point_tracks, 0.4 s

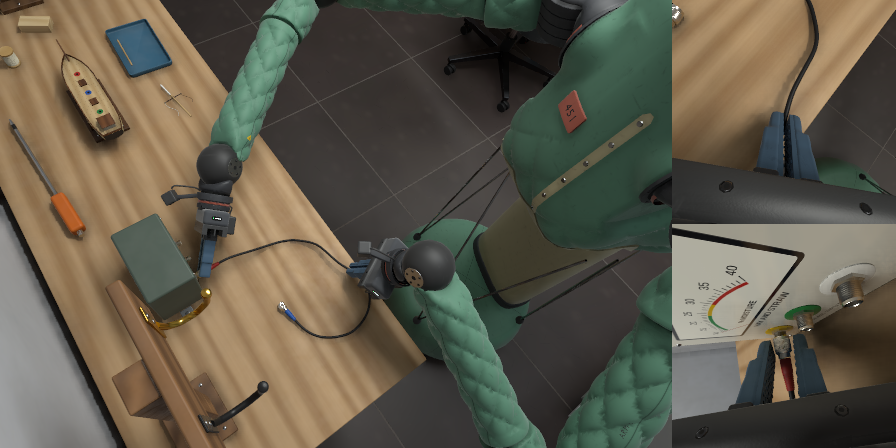R -262 91 881, -15 99 1, -42 -7 91, 19. L 39 95 919, -57 12 82, 46 -77 43, 4. Camera 897, 12 -43 -90
0: (212.1, 209.1, 0.879)
1: (204.5, 270.6, 0.863)
2: (201.6, 267.3, 0.898)
10: (392.5, 266.8, 0.821)
11: (356.1, 264.3, 0.924)
12: (351.0, 273.7, 0.914)

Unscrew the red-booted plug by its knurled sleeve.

0: (213.5, 209.2, 0.873)
1: (204.5, 269.9, 0.871)
2: (202.6, 267.7, 0.888)
10: (392.6, 267.0, 0.821)
11: (355.8, 265.1, 0.923)
12: (351.5, 273.0, 0.914)
